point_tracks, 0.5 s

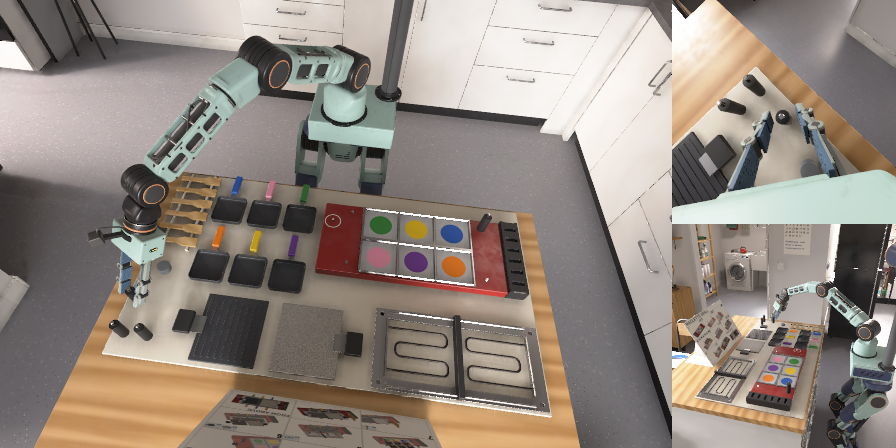R -468 154 893, -33 82 47, -80 -51 32, 42. Base. Camera 892, 4 -57 -82
0: (136.3, 249.0, 0.836)
1: (139.9, 297.8, 0.883)
2: (123.0, 282.6, 0.902)
base: (0.000, 0.000, 0.000)

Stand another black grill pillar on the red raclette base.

0: (136.3, 249.0, 0.837)
1: (135.6, 293.9, 0.888)
2: (127.2, 286.4, 0.897)
